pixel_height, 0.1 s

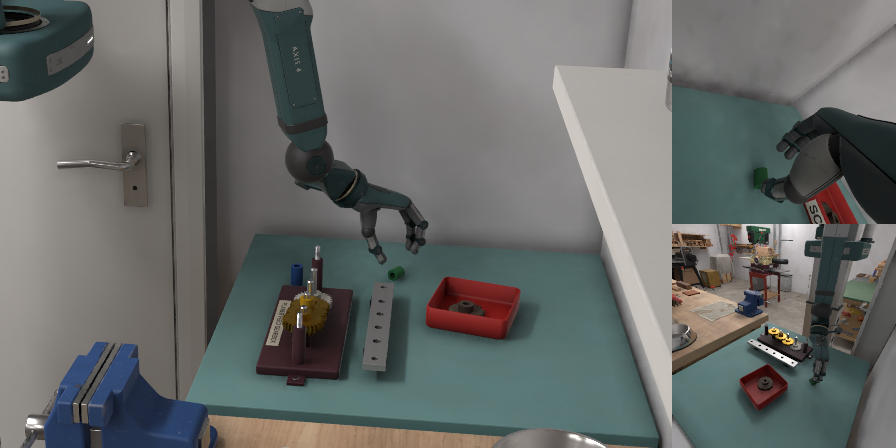R 121 724 1710, 25 97 1, 88 -23 41, 40, tips 15 19 125, 21 74 125, 4 74 126. Camera 775, 1 37 93, 100 -3 0

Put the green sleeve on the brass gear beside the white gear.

R395249051513513505499t500500500i500500500m500500500
